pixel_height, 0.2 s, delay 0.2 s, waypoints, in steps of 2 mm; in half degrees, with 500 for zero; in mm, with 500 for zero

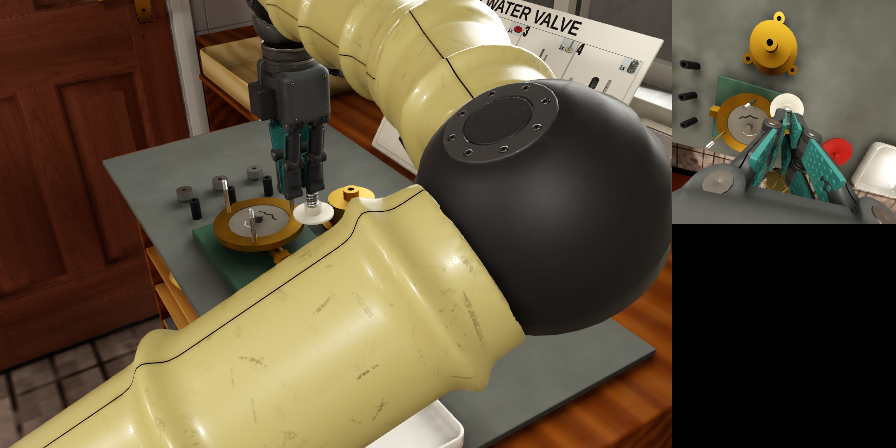R -62 391 726, -1 100 1, 49 1 -87, 6. Camera 1405, -2 53 85, 100 5 0

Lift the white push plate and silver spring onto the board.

R362211487500500499494
